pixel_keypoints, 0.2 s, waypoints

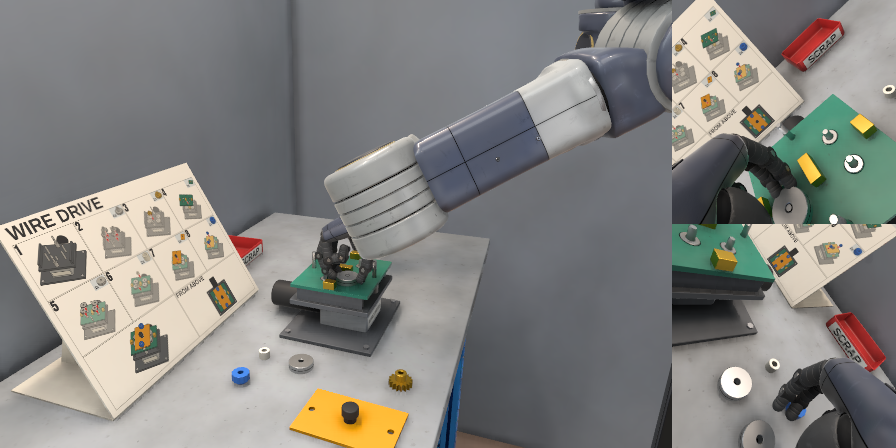R 86 58 1155, 0 94 33, -97 8 -23, 38, tips 15 20 124, 24 73 125, 6 73 125, -10 42 56, -22 41 51. L 20 86 884, 0 95 33, 90 14 -41, 32, tips 15 -23 124, 24 -69 125, 6 -70 125, -10 -40 63, -21 -39 57. Base. Camera 486, 0 -94 -33

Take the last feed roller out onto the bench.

R538428483551504485523508482t500501500i500500500m500500500r500500505l500499504 L511473499520574503500568496t501483496i498509498m500508498r500500497l500500498 B500500500
